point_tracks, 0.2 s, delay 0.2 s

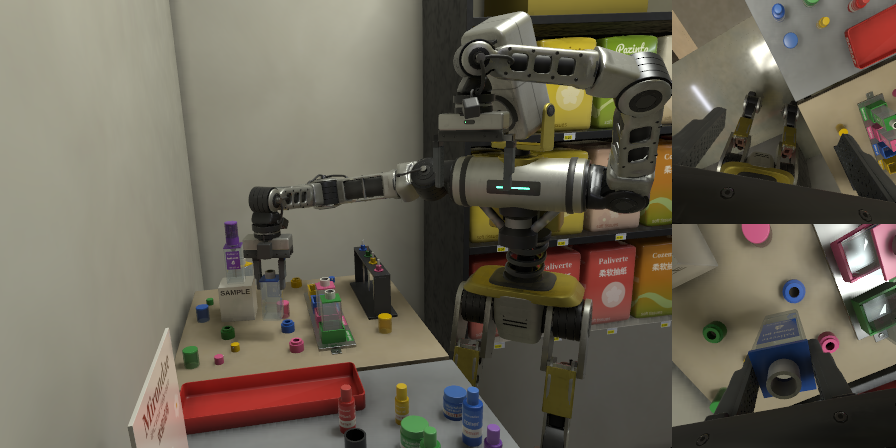R -158 146 1225, 4 97 24, 99 -1 -11, 45. L 244 -75 900, 5 97 25, -86 -8 51, 110. Base. Camera 1395, -5 -97 -24
0: (266.5, 235.4, 1.196)
1: (257.0, 282.9, 1.228)
2: (283.3, 282.9, 1.221)
10: (472.6, 112.1, 0.871)
11: (436.5, 179.3, 0.933)
12: (509.0, 182.4, 0.867)
base: (0.000, 0.000, 0.000)

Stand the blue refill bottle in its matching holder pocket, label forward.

0: (287.3, 222.5, 1.271)
1: (282.5, 265.6, 1.318)
2: (299.4, 269.5, 1.282)
10: (472.8, 112.1, 0.871)
11: (436.6, 179.3, 0.933)
12: (509.2, 182.4, 0.867)
